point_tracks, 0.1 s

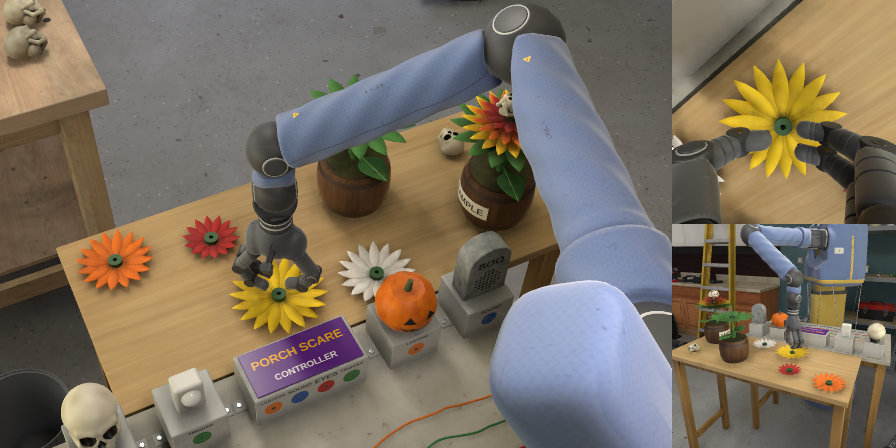R -110 113 1822, -3 65 76, -97 -20 13, 27, tips 0 -26 158, 15 23 160, -15 24 160. Base. Camera 1499, 2 -65 -76
0: (275.5, 242.5, 1.730)
1: (288.8, 285.2, 1.819)
2: (264.9, 280.1, 1.825)
3: (0.000, -0.026, 0.158)
4: (0.015, 0.023, 0.160)
5: (-0.015, 0.024, 0.160)
base: (0.000, 0.000, 0.000)

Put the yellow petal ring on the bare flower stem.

0: (276.5, 245.1, 1.736)
1: (289.8, 287.5, 1.825)
2: (265.9, 282.4, 1.831)
5: (-0.015, 0.023, 0.160)
